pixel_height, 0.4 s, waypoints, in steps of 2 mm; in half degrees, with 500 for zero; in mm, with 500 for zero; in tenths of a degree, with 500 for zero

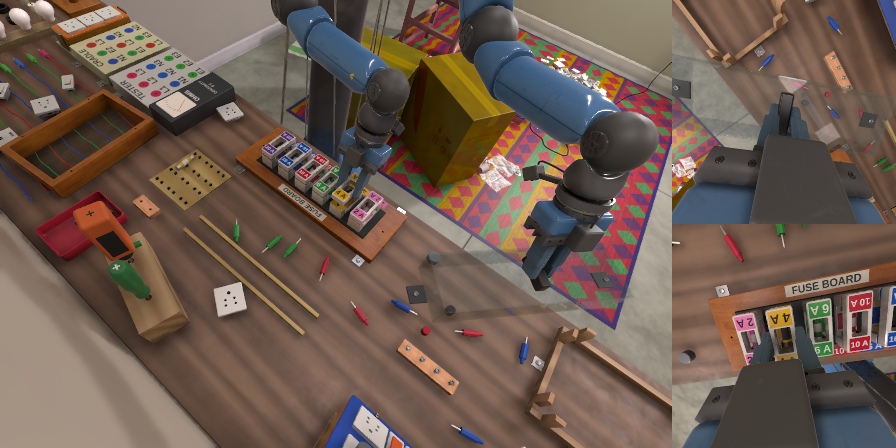R 97 586 467, -16 97 -20, -78 0 62, 33. L 392 475 233, 4 94 -33, -99 0 -12, 18. Base. Camera 1529, 9 85 53, 99 -11 0

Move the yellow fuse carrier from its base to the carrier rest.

R349181478500500500491 L538267528500500500482 B500500500
